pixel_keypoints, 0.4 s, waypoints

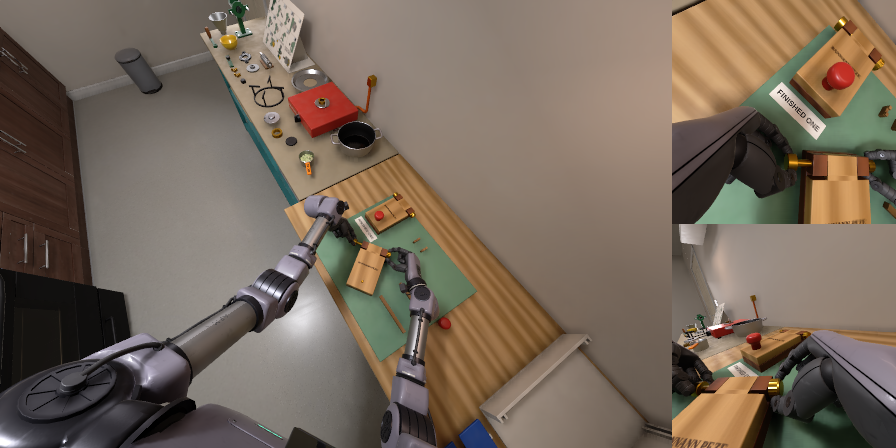R 209 118 853, -58 -21 78, 52 -84 15, 10, tips 13 27 124, 22 60 125, 5 45 63, -12 43 56, -28 40 51. L 67 66 878, 53 82 19, -11 29 -95, 8, tips 14 -30 124, 22 -63 125, 5 -45 62, -12 -43 55, -28 -40 50. Base. Camera 1720, 0 -43 -90

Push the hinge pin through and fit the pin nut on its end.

R581562500553548501554542499t502508498i499492497m500500500r500500500l500500500 L501486503516525507516523495t502485495i499515495m500500500r500500500l500500500 B500500500
